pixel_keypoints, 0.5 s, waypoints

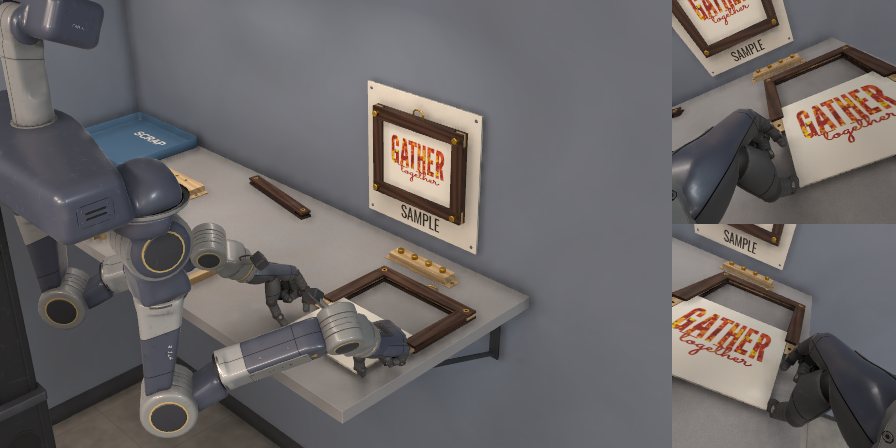R 70 250 1742, -7 69 72, 76 -43 48, 27, tips 14 17 124, 16 75 125, 6 43 74, -10 40 66, -21 39 60. L -81 175 1889, 32 89 32, -68 45 -58, 26, tips 12 -18 124, 15 -76 126, 6 -43 73, -10 -40 65, -21 -39 59. Base. Camera 1964, -3 -89 -46

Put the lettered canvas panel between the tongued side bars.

R543645499536706507556679505t503500500i499501500m500500499r500500500l500500500 L436552498458634505474609503t507501500i500500499m500500501r500500501l500500500 B500500500
